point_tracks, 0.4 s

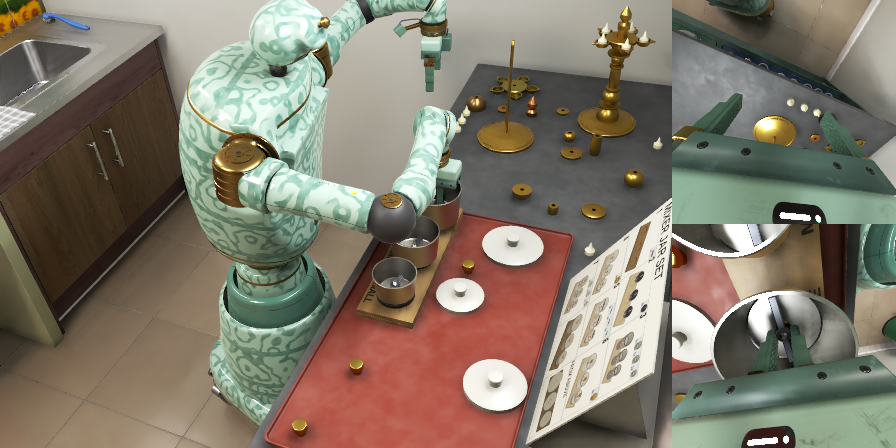R 224 -43 1584, 8 77 63, -90 -21 37, 19. L 254 -387 1811, 9 77 63, 25 -63 73, 110. Base. Camera 1061, -9 -77 -63
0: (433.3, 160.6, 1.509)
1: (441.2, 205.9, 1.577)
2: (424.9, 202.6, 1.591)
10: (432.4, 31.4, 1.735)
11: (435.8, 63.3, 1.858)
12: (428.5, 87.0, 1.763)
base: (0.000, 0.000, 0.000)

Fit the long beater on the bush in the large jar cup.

0: (433.3, 162.3, 1.511)
1: (437.2, 206.6, 1.583)
2: (428.8, 204.8, 1.590)
10: (432.4, 31.5, 1.735)
11: (435.8, 63.3, 1.858)
12: (428.5, 87.0, 1.763)
